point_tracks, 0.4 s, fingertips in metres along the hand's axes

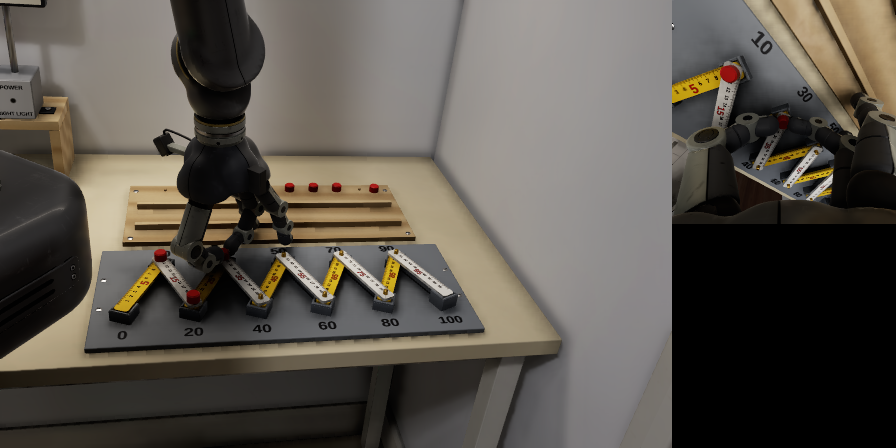R -149 42 889, -7 83 55, 55 -43 72, 9, tips 0 -18 156, 30 95 176, 0 14 159, -30 95 176. Camera 520, 10 -86 -50
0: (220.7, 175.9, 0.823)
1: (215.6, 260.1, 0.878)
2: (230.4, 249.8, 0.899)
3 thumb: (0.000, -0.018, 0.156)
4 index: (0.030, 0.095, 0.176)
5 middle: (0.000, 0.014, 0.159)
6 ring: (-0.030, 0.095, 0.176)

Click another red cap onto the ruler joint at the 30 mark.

0: (220.8, 175.1, 0.823)
1: (214.4, 260.2, 0.876)
2: (231.8, 248.2, 0.901)
3 thumb: (0.000, -0.021, 0.157)
5 middle: (0.000, 0.017, 0.159)
